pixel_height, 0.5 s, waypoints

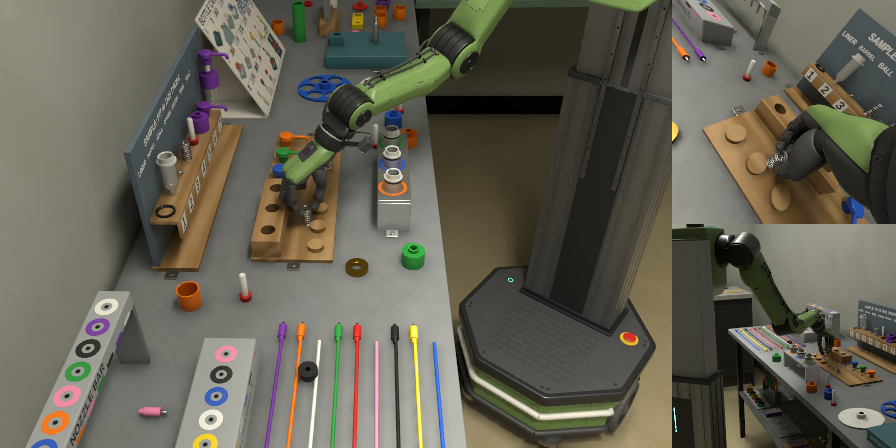R -81 805 1074, 0 100 1, -93 0 -36, 17, tips 15 31 125, 24 63 125, 6 64 125, -10 40 66. Base. Camera 857, -2 62 78, 100 3 0

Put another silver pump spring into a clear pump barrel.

R306206052500500500483t501512497i499494499m500495499r500500497 B500500500
